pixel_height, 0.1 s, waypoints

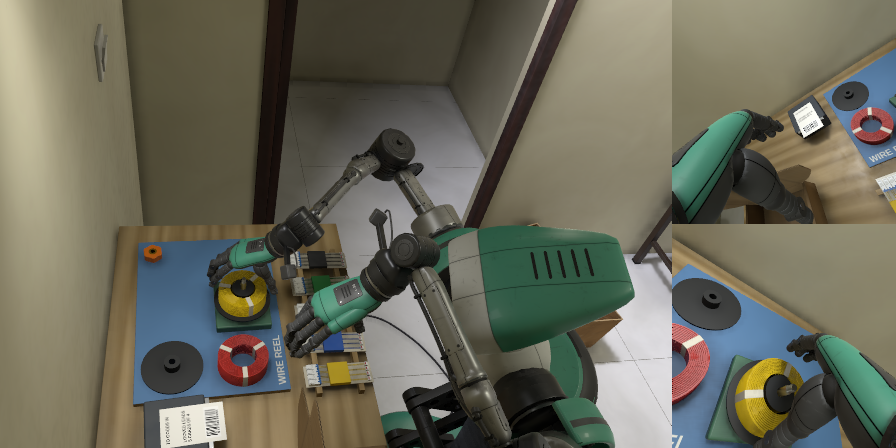R -46 1053 863, -3 100 1, -100 -3 5, 96, tips 15 -19 119, 21 112 121, 4 114 121, -12 113 119, -28 108 99. L 107 836 604, 0 100 0, 96 0 28, 96, tips 15 12 123, 21 -106 124, 4 -106 125, -13 -107 122, -28 -104 102. Base. Camera 1154, 10 69 71, 99 -15 0

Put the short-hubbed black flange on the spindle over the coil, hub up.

R214304117500482498491t500516504i500485505m500482504r500480503l501489506 L325332318
